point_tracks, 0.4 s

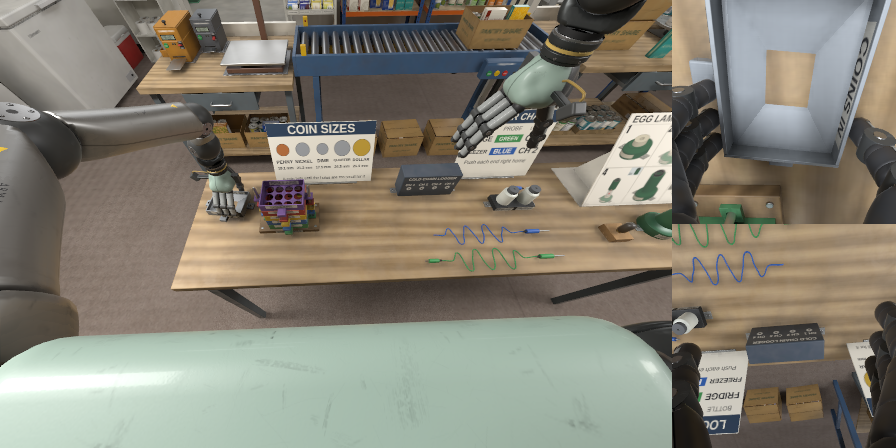R 323 -164 447, 0 52 85, -100 3 -2, 126, tips 0 -75 145, 23 74 147, 0 74 147, -23 74 147. L -354 -80 790, -1 56 83, 9 -82 56, 98, tips 0 59 145, 23 -56 147, 0 -56 147, -23 -56 147. Base. Camera 1442, 0 -52 -86
0: (545.2, 75.9, 0.344)
1: (532.9, 139.9, 0.448)
2: (460.8, 141.8, 0.446)
3: (0.000, -0.075, 0.145)
4: (0.023, 0.074, 0.147)
5: (0.000, 0.074, 0.147)
6: (-0.023, 0.074, 0.147)
10: (220.8, 175.1, 0.691)
11: (240.1, 188.0, 0.823)
12: (228.7, 213.6, 0.757)
13: (0.000, 0.059, 0.145)
14: (0.023, -0.056, 0.147)
15: (0.000, -0.056, 0.147)
16: (-0.023, -0.056, 0.147)
base: (0.000, 0.000, 0.000)

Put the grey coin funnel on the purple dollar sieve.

0: (545.4, 75.9, 0.344)
1: (532.9, 140.0, 0.448)
2: (460.8, 141.7, 0.445)
10: (220.8, 175.1, 0.691)
11: (239.8, 188.7, 0.821)
12: (229.0, 212.9, 0.759)
13: (0.000, 0.058, 0.145)
14: (0.023, -0.053, 0.146)
15: (0.000, -0.050, 0.147)
16: (-0.023, -0.051, 0.147)
